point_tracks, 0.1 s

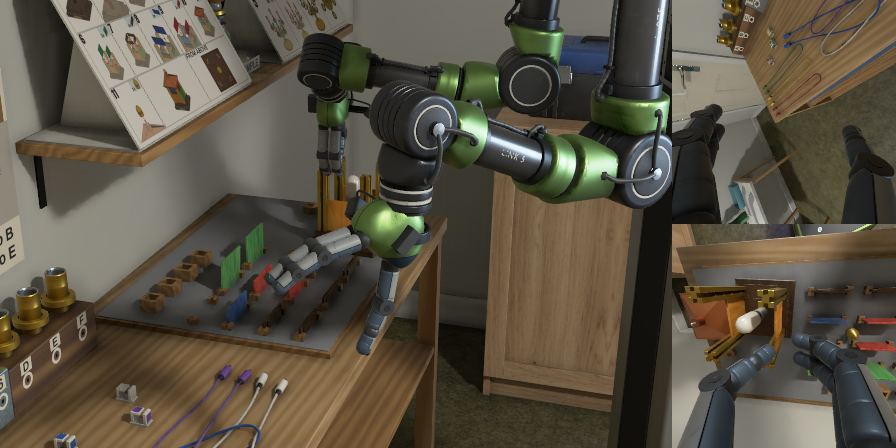R -1 -110 1896, 3 87 49, -24 48 -84, 18, tips 0 -18 146, 12 17 147, -12 17 147. L -12 97 1154, -63 78 -2, 64 54 55, 126, tips 0 75 145, 12 -74 147, -12 -74 147. Base. Camera 790, 0 -93 -37
0: (332.5, 102.2, 1.837)
1: (336.8, 158.5, 1.912)
2: (331.8, 167.4, 1.880)
3: (0.000, -0.018, 0.146)
4: (0.012, 0.017, 0.147)
5: (-0.012, 0.017, 0.147)
10: (391.8, 226.8, 1.157)
11: (364.9, 341.0, 1.194)
12: (280.6, 276.9, 1.114)
13: (0.000, 0.075, 0.145)
14: (0.012, -0.074, 0.147)
15: (-0.012, -0.074, 0.147)
base: (0.000, 0.000, 0.000)

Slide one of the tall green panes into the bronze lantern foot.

0: (312.3, 113.2, 1.815)
1: (311.3, 171.0, 1.887)
2: (312.6, 179.8, 1.853)
10: (391.5, 226.9, 1.157)
11: (364.8, 341.1, 1.194)
12: (280.3, 277.0, 1.114)
